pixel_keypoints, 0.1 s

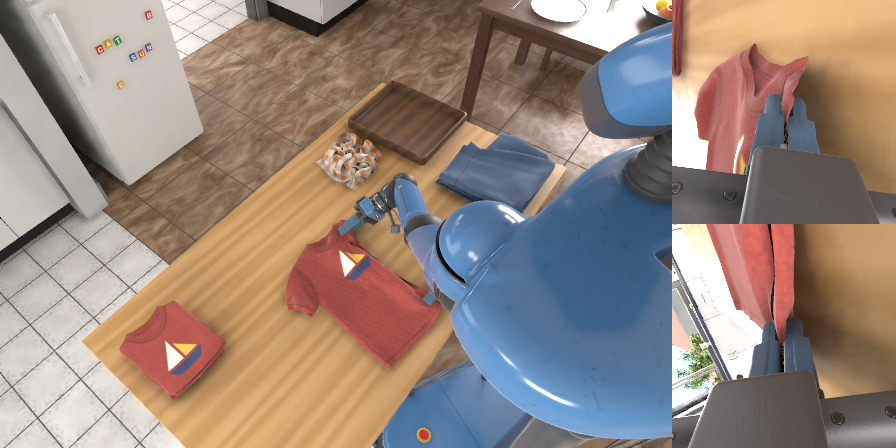R 255 205 1321, -61 79 5, 38 23 90, 7. L 25 20 1465, -77 58 27, 43 16 89, 7. Base. Camera 1213, -2 -60 -80

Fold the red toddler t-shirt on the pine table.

R621559500591611498594612503 L539473501510509504505506498 B500500500
